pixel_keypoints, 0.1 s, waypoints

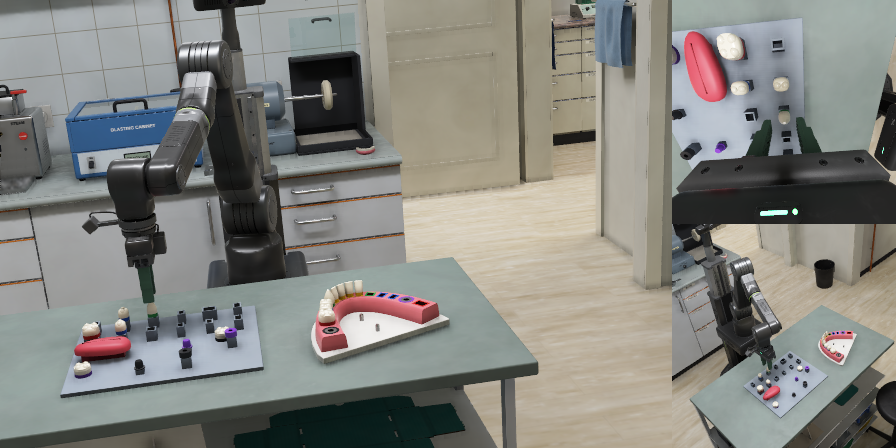R -357 130 1718, 8 95 30, -14 -29 95, 35. Base. Camera 1567, -8 -95 -30

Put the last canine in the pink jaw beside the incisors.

R304511500313608500314592500 B500500500
